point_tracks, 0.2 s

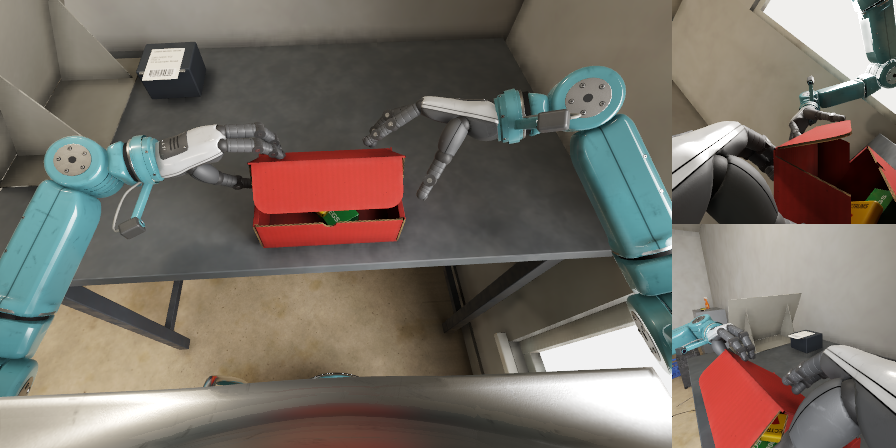R 89 -86 458, -64 68 37, -63 -73 26, 96, tips 15 -8 124, 22 102 125, 4 102 126. L -115 -86 489, 71 14 69, -65 50 57, 62, tips 16 -9 124, 21 -88 126, 4 -84 125. Base. Camera 1369, 0 -50 -86
0: (462.2, 93.6, 0.414)
1: (425.1, 191.3, 0.444)
2: (370.1, 136.1, 0.473)
3: (0.015, -0.008, 0.124)
4: (0.022, 0.102, 0.125)
5: (0.004, 0.102, 0.126)
10: (177.2, 142.3, 0.406)
11: (246.3, 182.2, 0.512)
12: (274.2, 149.6, 0.466)
13: (0.016, -0.009, 0.124)
14: (0.021, -0.088, 0.126)
15: (0.004, -0.084, 0.125)
base: (0.000, 0.000, 0.000)

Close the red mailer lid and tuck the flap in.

0: (462.2, 93.4, 0.417)
1: (426.4, 190.5, 0.429)
2: (371.4, 138.6, 0.474)
3: (0.015, -0.011, 0.123)
4: (0.022, 0.105, 0.125)
5: (0.004, 0.105, 0.126)
10: (177.3, 142.5, 0.406)
11: (246.4, 182.3, 0.512)
12: (274.4, 149.7, 0.465)
14: (0.022, -0.087, 0.126)
15: (0.004, -0.085, 0.126)
